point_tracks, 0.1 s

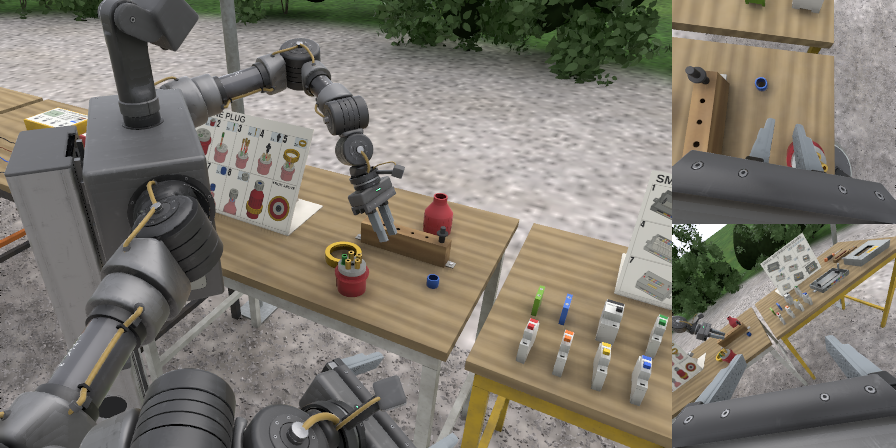R 80 199 603, 63 0 78, 62 60 -50, 110. L 119 21 1250, 38 90 21, -62 42 -66, 26. Base. Camera 1684, 0 -85 -53
0: (339.3, 432.2, 0.510)
1: (368.5, 358.0, 0.636)
2: (448.0, 447.6, 0.570)
10: (367.2, 184.9, 1.224)
11: (380.5, 236.5, 1.234)
12: (391.6, 227.9, 1.265)
base: (0.000, 0.000, 0.000)

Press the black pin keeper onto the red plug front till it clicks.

0: (339.4, 431.9, 0.510)
1: (368.6, 357.8, 0.636)
2: (448.1, 447.3, 0.570)
10: (386.3, 177.7, 1.239)
11: (402.4, 227.6, 1.253)
12: (410.4, 218.6, 1.287)
